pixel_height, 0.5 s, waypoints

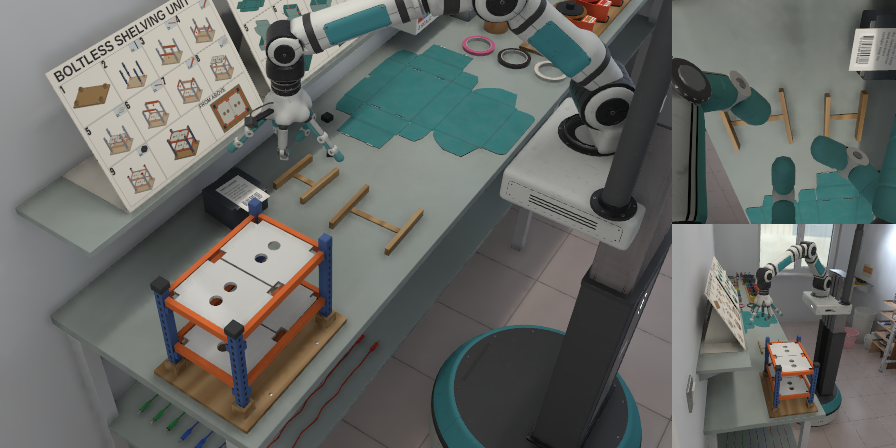R -91 1090 1352, 0 100 0, 12 0 99, 40, tips 0 -28 132, 113 -37 129, 16 23 133, -17 23 132, -113 -37 129. Base. Camera 1417, 1 70 72, 100 -1 0

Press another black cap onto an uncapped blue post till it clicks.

R306153276501521508501t500500500i500500500m500500500r500500500l500500500 B500500500
